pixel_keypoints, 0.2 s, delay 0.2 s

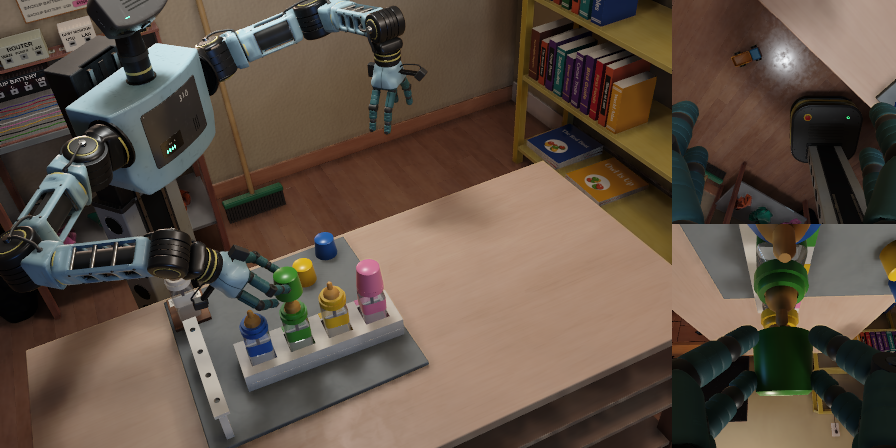R -116 115 1262, 72 29 63, -39 -58 71, 33, tips 19 -24 131, 19 24 131, -19 27 131, -19 -27 131. L 131 -263 1612, 11 76 64, -45 62 -64, 112, tips 19 66 131, 19 -66 131, -19 -66 131, -19 66 131. Base. Camera 1107, -11 -76 -64

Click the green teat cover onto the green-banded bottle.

R386576508443616507433585509t500501499i500500499m500479494r500523493 L551265500543355500565312500 B500500500
